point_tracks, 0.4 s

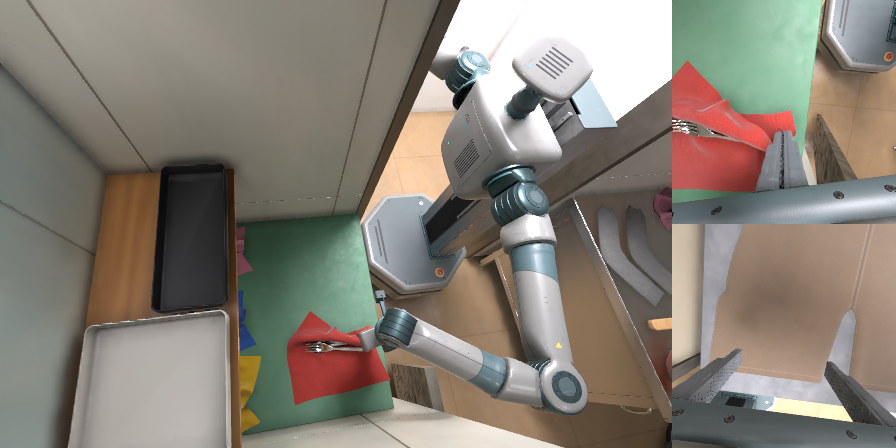R -13 -372 1172, -11 40 91, -14 -91 38, 128. L 107 333 968, -12 40 91, 92 -30 25, 2. Base. Camera 1850, 12 -40 -91
0: (335.3, 92.9, 1.063)
1: (334.3, 135.3, 1.144)
2: (328.8, 102.3, 1.200)
10: (381.3, 332.5, 0.858)
11: (374.7, 335.0, 0.970)
12: (368.0, 337.9, 0.965)
base: (0.000, 0.000, 0.000)

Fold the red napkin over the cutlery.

0: (335.3, 92.8, 1.063)
1: (334.2, 135.3, 1.144)
2: (328.7, 102.2, 1.201)
10: (382.8, 341.4, 0.852)
11: (376.0, 342.3, 0.965)
12: (369.3, 346.1, 0.958)
